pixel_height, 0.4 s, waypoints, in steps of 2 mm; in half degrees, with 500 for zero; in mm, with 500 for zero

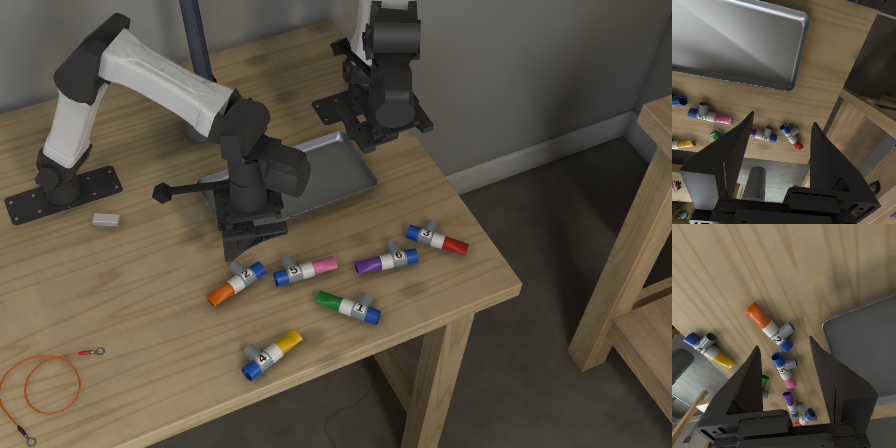R -129 1246 943, 3 100 -6, -23 6 97, 64. L 104 1163 1129, 1 100 3, 90 -2 44, 75. Camera 2139, 3 78 62, 100 -4 0

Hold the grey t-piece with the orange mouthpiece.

R235252437499448503500 L369125488
